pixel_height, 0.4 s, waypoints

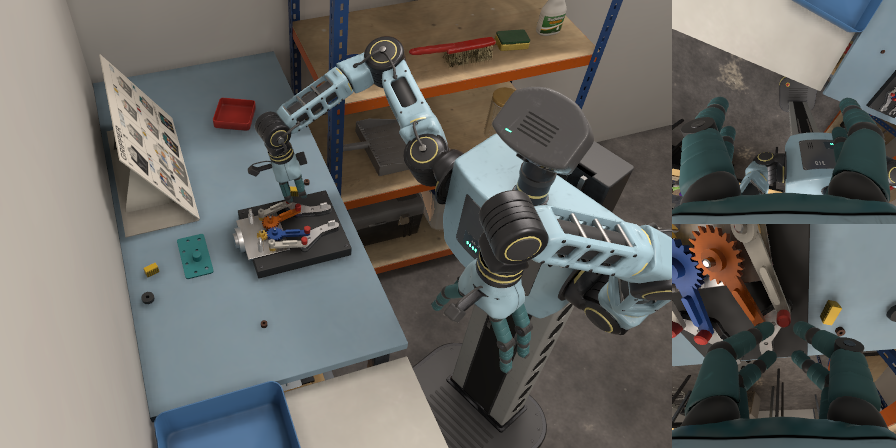R -76 1286 1205, 21 98 4, -21 0 98, 19, tips 18 -17 131, 19 18 131, -19 16 130, -19 -17 130. L 225 843 530, 0 100 0, -65 0 76, 112, tips 19 66 131, 19 -66 131, -19 -66 131, -19 66 131. Base. Camera 1375, 2 76 65, 100 -2 0

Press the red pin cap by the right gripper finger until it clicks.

R294191089500500500485t500509500i500493500m500493500r500505500 L479325532
